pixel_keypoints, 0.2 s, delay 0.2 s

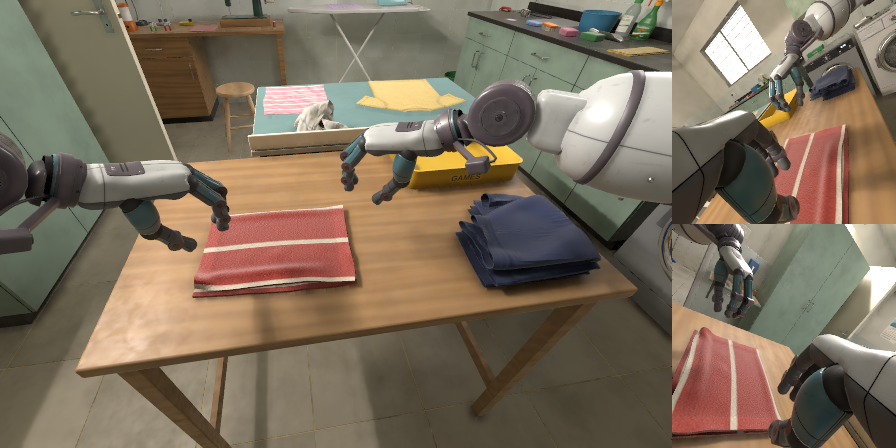R 56 -68 581, -31 61 73, -86 -50 5, 37, tips 21 29 153, 30 87 154, 6 87 154. L -216 11 494, 24 58 78, -75 62 -23, 37, tips 21 -29 153, 30 -87 154, 6 -87 154. Base. Head -10 42. Camera 463, 0 -74 -67

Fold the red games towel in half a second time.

R541353551536443539506427534t500498500i500502500m500502500 L364422514383522499419495501t500502500i500498500m500498500 B500500500 E500500
